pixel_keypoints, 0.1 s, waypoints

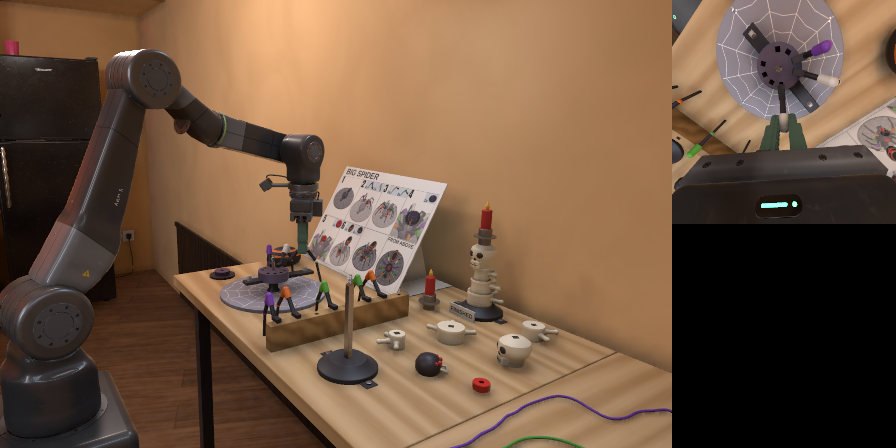R -78 55 1177, -2 98 22, 4 -22 97, 12. Base. Camera 427, 2 -98 -22

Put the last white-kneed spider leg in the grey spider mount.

R465462501465539506466536496 B501499500
